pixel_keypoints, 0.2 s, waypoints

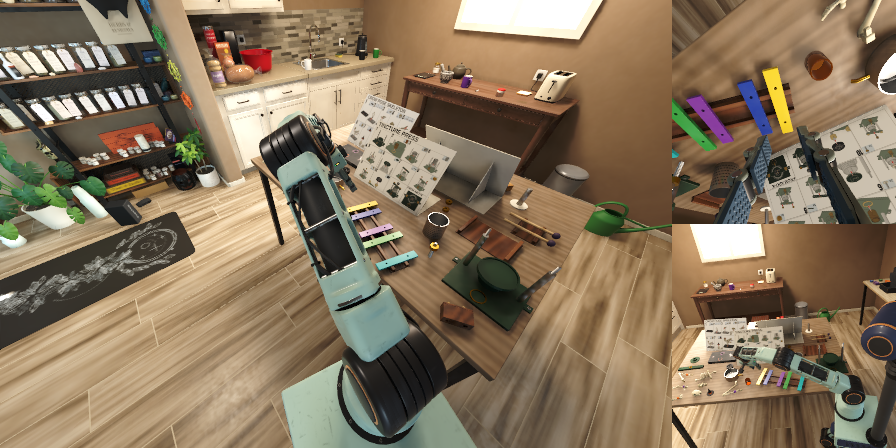R 55 -162 900, 46 47 75, -39 -65 65, 39. Base. Camera 1493, 0 -70 -71

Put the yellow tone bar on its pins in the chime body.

R500431557516463552510451550 B500500500
